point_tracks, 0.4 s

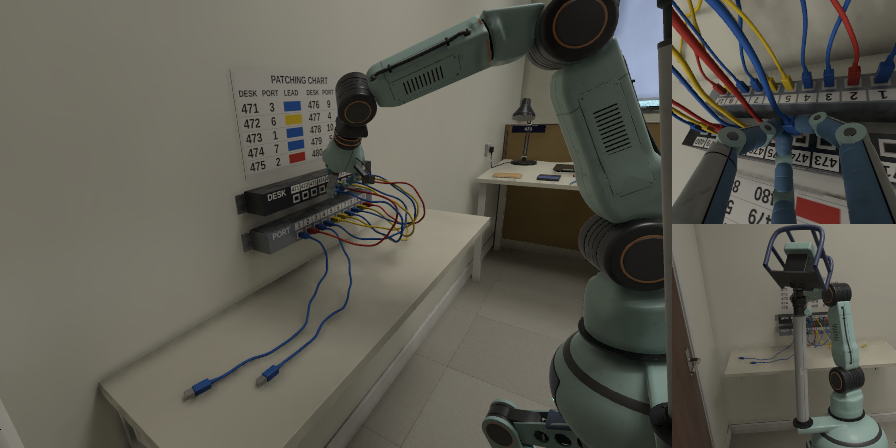R 3 -93 843, -13 56 82, -99 -1 -15, 9, tips 0 -9 147, 17 10 145, -8 4 146. Base. Camera 413, -6 -94 -33
0: (343.8, 150.0, 0.744)
1: (342.1, 185.6, 0.845)
2: (330.6, 185.3, 0.840)
3: (0.000, -0.009, 0.147)
4: (0.017, 0.010, 0.145)
5: (-0.008, 0.004, 0.146)
base: (0.000, 0.000, 0.000)

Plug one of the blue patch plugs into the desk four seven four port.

0: (342.1, 149.4, 0.747)
1: (338.5, 185.5, 0.846)
2: (330.6, 185.1, 0.843)
3: (0.000, -0.004, 0.145)
4: (0.002, 0.001, 0.136)
5: (-0.002, 0.006, 0.145)
